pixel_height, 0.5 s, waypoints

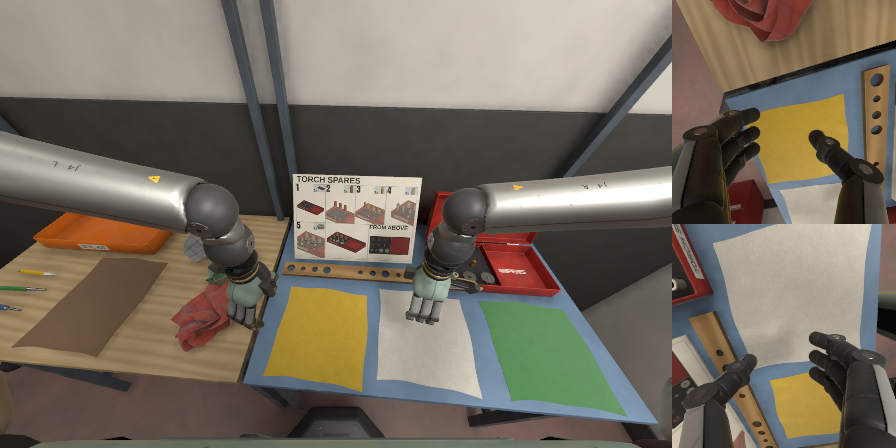R 213 552 266, 1 100 0, -24 0 -97, 60, tips 0 -41 145, 23 37 147, 0 37 147, -23 37 146. L -178 520 241, -1 100 0, 42 0 91, 56, tips 0 38 145, 23 -35 147, 0 -35 146, -23 -35 147. Base. Head 0 45. Camera 672, 0 71 70, 100 0 0

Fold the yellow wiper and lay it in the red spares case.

R357318111500487501501t500501500i500502500m500501500r500502500 L282309109500464500504t500502500i500497500m500497500r500497500 B500500500
